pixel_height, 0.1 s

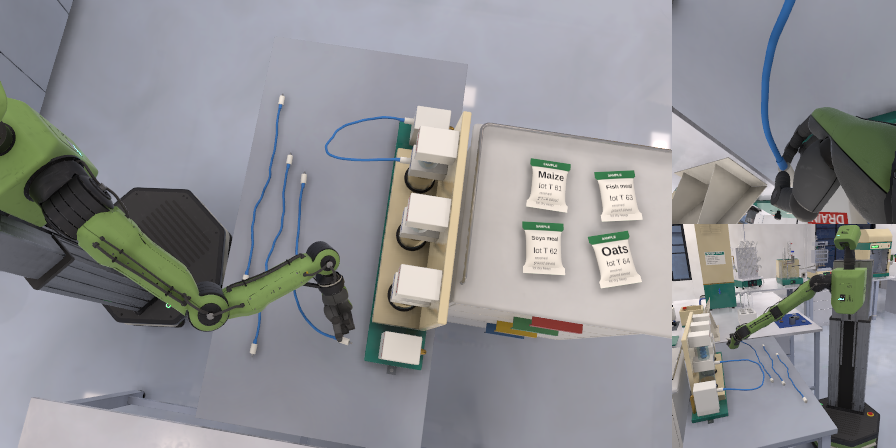R 5 1422 30, 24 -4 -97, 13 99 -1, 4, tips 17 32 107, 19 57 109, 7 45 63, -10 44 56. Base. Camera 1533, -1 97 22, 100 1 0

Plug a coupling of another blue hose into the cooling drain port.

R352342107503494515496t501510494i502486491m500499499r500500500 B500500500
